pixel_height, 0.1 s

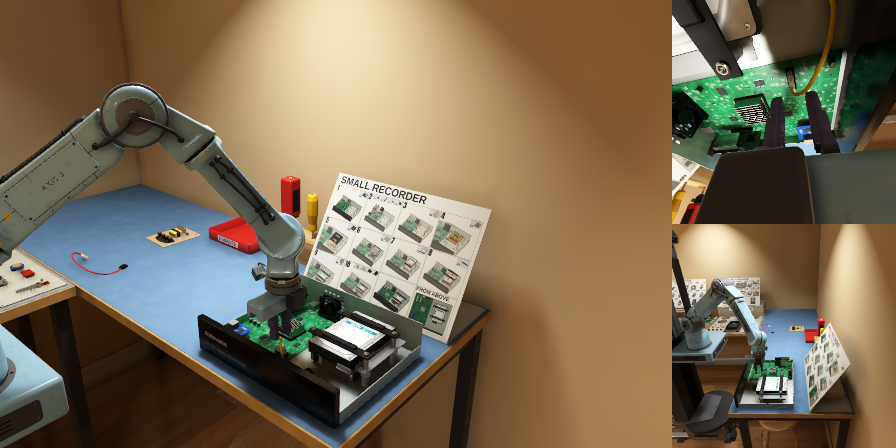R -94 585 919, 0 100 0, -63 1 -77, 22. Base. Camera 656, 1 37 93, 100 -2 0

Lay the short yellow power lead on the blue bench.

R283338046500500500500
